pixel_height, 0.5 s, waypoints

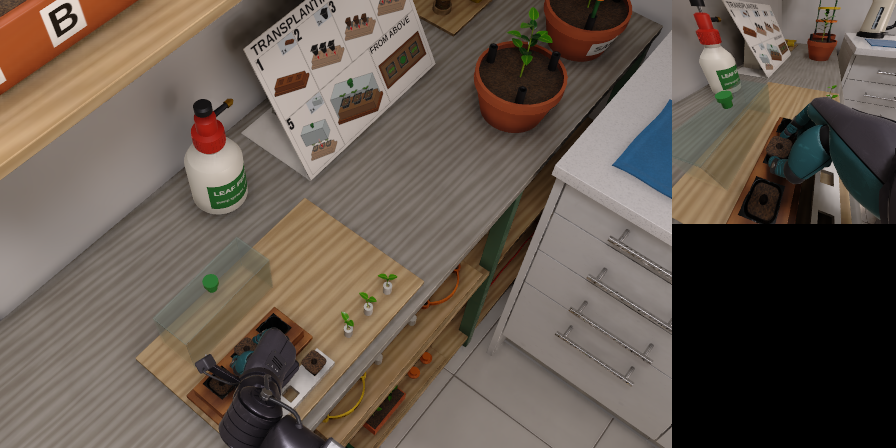R -136 1153 517, -45 81 38, 65 0 76, 12, tips 15 24 122, 15 69 123, 7 34 79, -8 30 72, -17 31 64. Base. Camera 1240, 0 84 55, 100 0 0

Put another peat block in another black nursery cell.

R249352076500500500488t500506498i500496499m500500500r500500498l500500501 B500500500
